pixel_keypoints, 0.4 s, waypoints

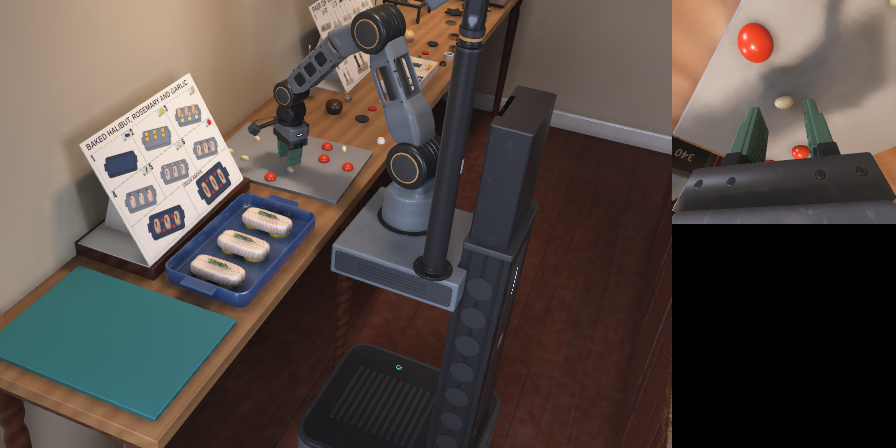R -125 -183 2125, -6 82 56, -52 -51 69, 41. Base. Camera 1993, 6 -82 -56

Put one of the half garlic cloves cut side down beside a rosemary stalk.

R453354509457421509447406508 B500500500
